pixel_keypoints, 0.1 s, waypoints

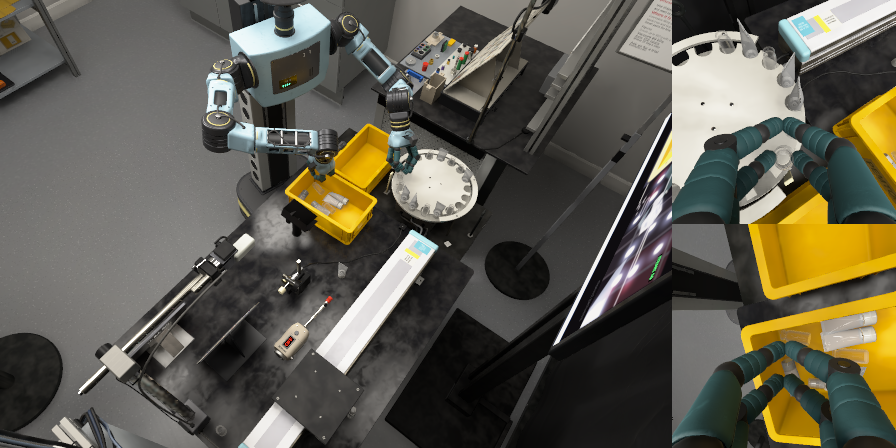R -56 -175 1506, -14 26 96, 62 77 -12, 0, tips 18 -5 132, 19 8 132, -19 6 132, -19 -7 132. L 226 -183 1479, 15 89 43, -93 28 -25, 0, tips 19 5 131, 19 -8 130, -19 -15 131, -19 15 131. Base. Camera 2110, 5 -53 -85

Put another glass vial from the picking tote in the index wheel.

R486404507481422507484428507t500504498i500494497m500493497r500507497 L563365504564419503570417503t500497499i500503498m500506498r500494498 B500500500
